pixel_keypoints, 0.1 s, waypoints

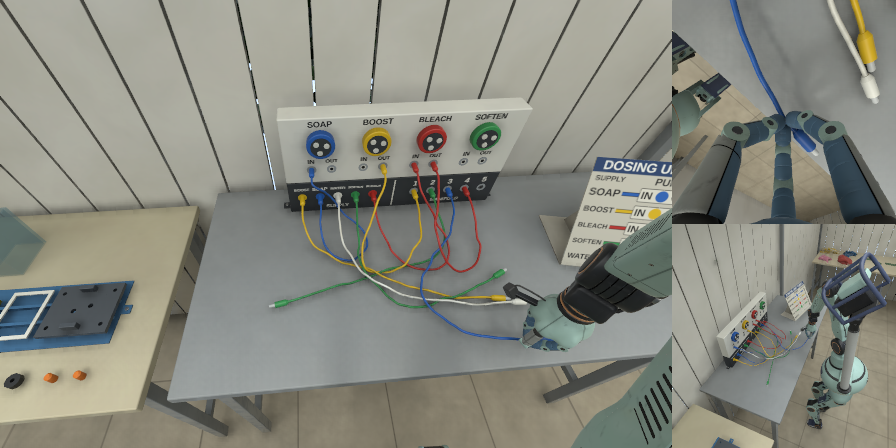R 399 237 616, 0 65 76, 91 -32 27, 0, tips 0 -7 146, 10 5 148, -6 2 146. Base. Head -6 49. Camera 676, 0 -66 -75

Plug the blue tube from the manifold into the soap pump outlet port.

R733588406692641417701629423t500513492i479489486m517492489 B500499500 E496499
